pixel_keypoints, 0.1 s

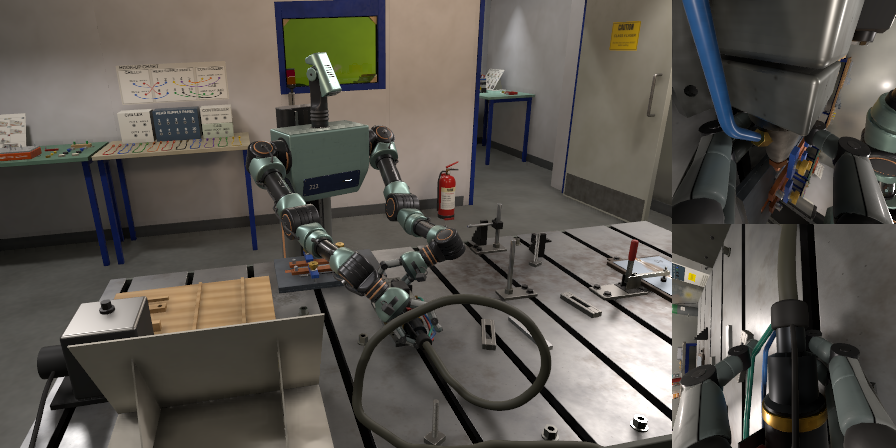R 219 273 1194, 72 67 -15, -66 74 12, 28, tips 0 -34 144, 12 11 146, -12 10 145. L 128 177 1452, -85 51 12, -51 -76 -39, 23, tips 0 20 145, 12 -20 147, -12 -20 146. Base. Camera 707, -4 -94 -34

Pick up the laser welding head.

R552611497593655498584670496t500523494i500484493m500483493 L578554499540578500545590497t500500500i500503499m500500500 B500500500
